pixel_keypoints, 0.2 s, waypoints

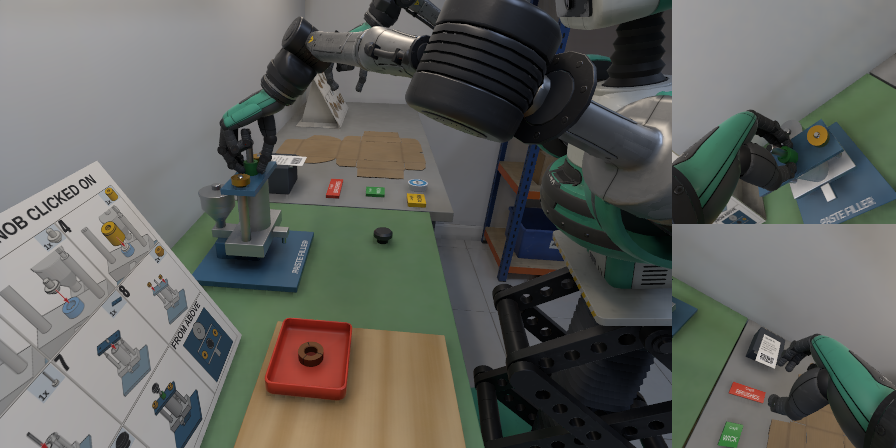R 25 -323 940, -2 89 46, -96 -15 23, 42, tips 15 18 124, 24 76 126, 6 75 125, -10 40 66, -21 39 60. L -147 -101 699, -4 89 46, 99 8 -8, 17, tips 15 -30 124, 24 -63 125, 6 -61 125, -10 -43 56, -22 -42 51. Base. Camera 422, 2 -89 -46

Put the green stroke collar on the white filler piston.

R511206500t500500500i500500500m500500500r500500500l500500500 L410300497426409497402406497t500500500i500499500m500498500r500500500l501500500 B500500500
